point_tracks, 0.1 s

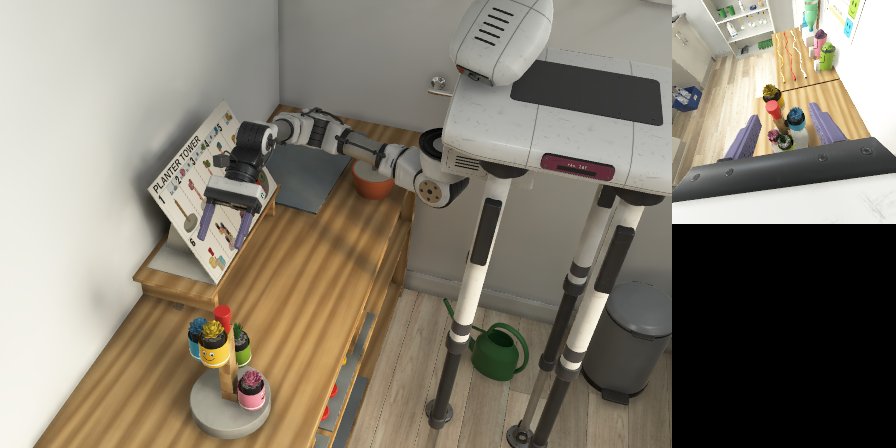R -231 29 1437, -27 92 -27, -96 -22 20, 68. Base. Camera 2164, 4 -75 -66
0: (237.6, 182.8, 1.470)
1: (239.7, 242.2, 1.428)
2: (199.2, 232.5, 1.446)
base: (0.000, 0.000, 0.000)

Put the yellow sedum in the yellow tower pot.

done
